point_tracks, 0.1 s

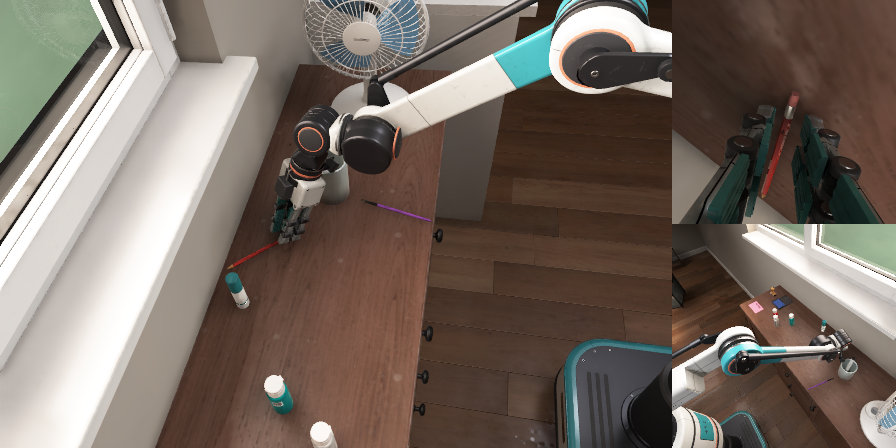R -103 8 1141, -28 69 66, 53 69 -50, 23. Camera 931, -9 -61 -79
0: (299.3, 184.4, 1.062)
1: (280.6, 220.0, 1.152)
2: (290.5, 234.3, 1.131)

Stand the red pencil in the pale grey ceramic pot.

0: (299.4, 186.6, 1.067)
1: (280.8, 221.8, 1.157)
2: (290.6, 236.2, 1.136)
